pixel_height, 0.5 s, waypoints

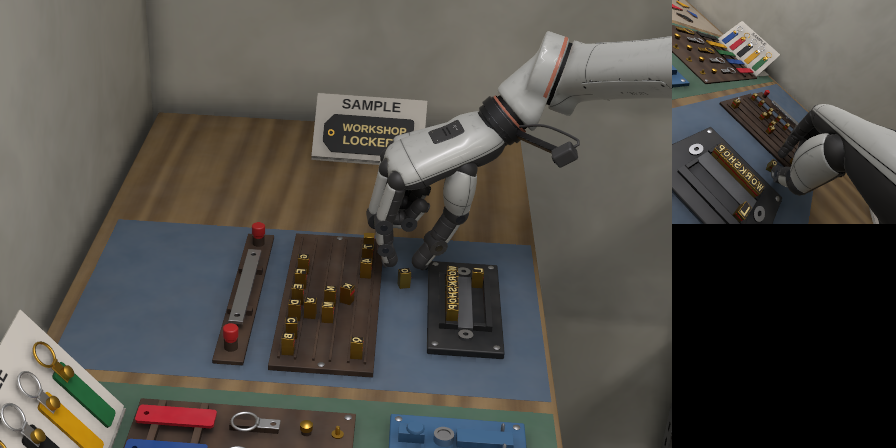R 108 754 1193, -18 98 -3, -97 -18 -16, 6, tips 21 46 176, 22 86 178, 9 62 106, -14 57 94, -30 55 85. Base. Camera 799, 1 51 86, 100 -3 0

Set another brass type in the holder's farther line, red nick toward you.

R405265031500499500501t500501500i500499500m500500500r500500499l500500500
